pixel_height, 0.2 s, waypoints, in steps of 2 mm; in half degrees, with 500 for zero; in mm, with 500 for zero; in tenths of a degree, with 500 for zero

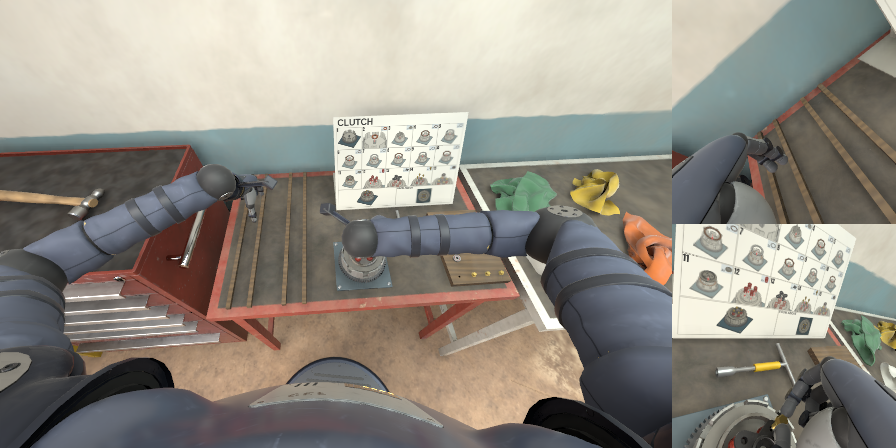R 95 569 346, -4 99 10, 65 -5 76, 1, tips 18 34 106, 19 56 108, 6 44 68, -10 41 61, -22 40 55. L -234 547 459, 0 100 0, 6 0 -100, 84, tips 15 3 125, 24 -97 126, 6 -97 125, -10 -40 66, -22 -39 60. Base. Camera 1475, 0 82 58, 100 0 0

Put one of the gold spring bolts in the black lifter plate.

R370241451501500500499t500502498i501496498m500500500r500500500l501500500 L255204464500500500499t500499500i500501500m500500500r500500500l500500500 B500500500
